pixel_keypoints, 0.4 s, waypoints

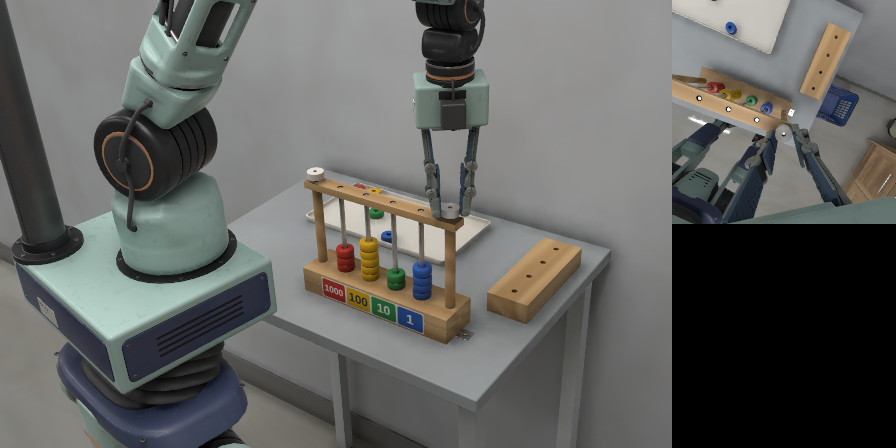R 162 -34 1173, 7 87 49, 100 -5 -5, 27. Base. Camera 781, -7 -87 -49

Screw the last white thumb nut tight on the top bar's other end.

R613346503604457512622469493 B500500500
